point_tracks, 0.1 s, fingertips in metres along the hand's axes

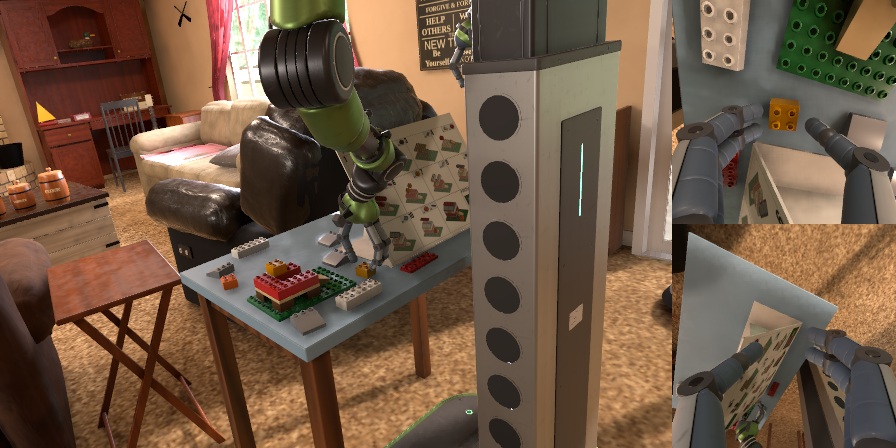R 370 -383 1313, 13 94 33, 93 0 -36, 42, tips 0 -30 145, 12 30 146, -12 29 147. L 61 75 1057, 12 94 33, -75 -13 64, 43, tips 0 30 146, 12 -29 146, -12 -29 147. Base. Camera 462, -13 -94 -33
0: (471.6, 31.9, 1.274)
1: (461.4, 80.9, 1.324)
2: (485.5, 78.4, 1.302)
3 thumb: (0.000, -0.030, 0.145)
4 index: (0.012, 0.030, 0.146)
5 middle: (-0.012, 0.029, 0.147)
10: (357.3, 204.8, 1.017)
11: (352.1, 255.2, 1.077)
12: (375.2, 260.2, 1.037)
13 thumb: (0.000, 0.030, 0.146)
14 index: (0.012, -0.029, 0.146)
15 middle: (-0.012, -0.029, 0.147)
base: (0.000, 0.000, 0.000)

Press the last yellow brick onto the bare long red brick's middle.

0: (471.7, 32.0, 1.274)
1: (461.3, 81.0, 1.324)
2: (485.6, 78.5, 1.302)
4 index: (0.012, 0.029, 0.147)
10: (358.0, 209.9, 1.021)
11: (352.9, 260.0, 1.080)
12: (376.0, 265.0, 1.040)
13 thumb: (0.000, 0.031, 0.145)
